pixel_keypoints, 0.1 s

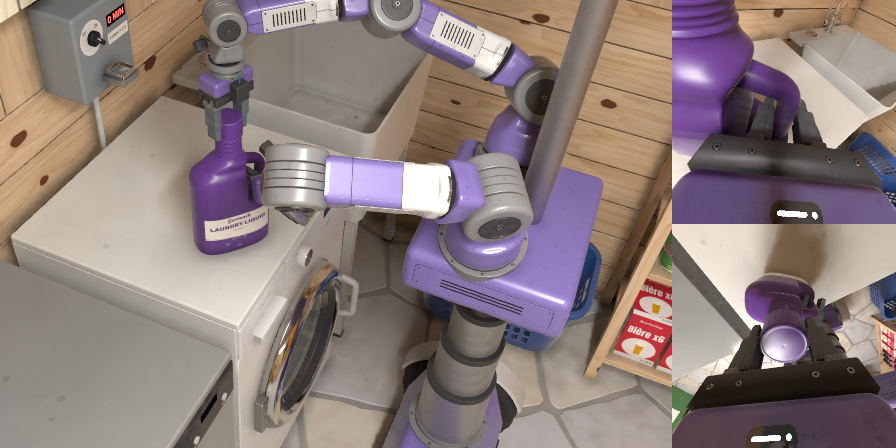R -209 -190 1490, -7 72 69, 65 -49 58, 57. L -165 -110 1620, -45 -31 84, 89 -27 37, 28. Camera 1206, 7 -72 -69

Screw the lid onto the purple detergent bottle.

R390272497379363500404340496 L443443501426418498417422504
